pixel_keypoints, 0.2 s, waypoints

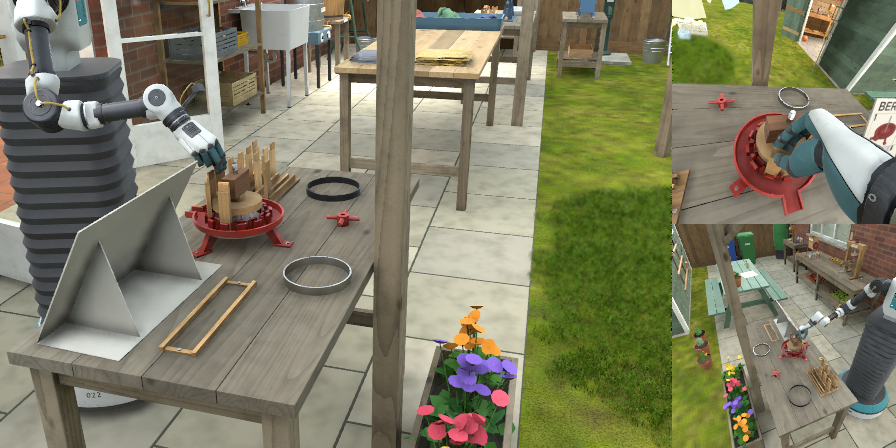R -304 -149 1757, 33 75 58, 66 26 -71, 2, tips 15 37 124, 24 54 126, 6 54 125, -10 42 58, -21 41 52. Base. Camera 1509, -1 -92 -40

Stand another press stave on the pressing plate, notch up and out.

R362359502382416500385417503t501507498i499496498m500497499r501499500l500500500 B500500500
